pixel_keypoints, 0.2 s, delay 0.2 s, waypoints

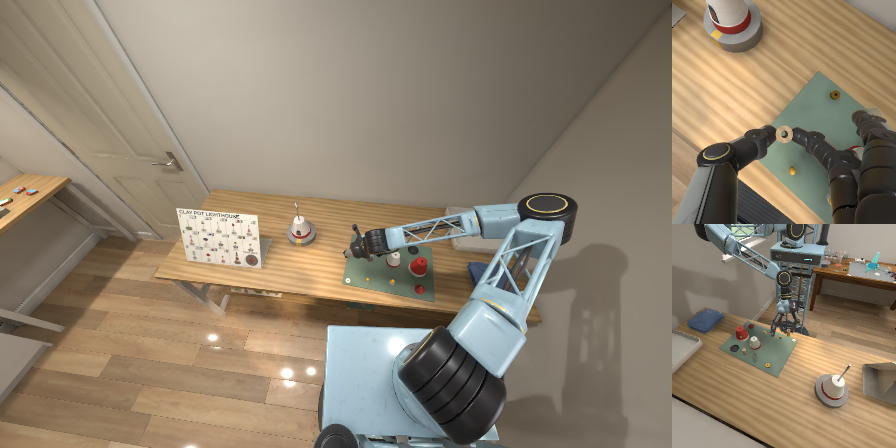R 91 124 1061, -20 22 95, 90 -35 27, 16, tips 0 -21 175, 30 97 175, 0 18 178, -30 97 175. Camera 1090, 0 -63 -78

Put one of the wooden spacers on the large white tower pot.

R516517500507525500510522497t500511496i500498501m500484494r500498501
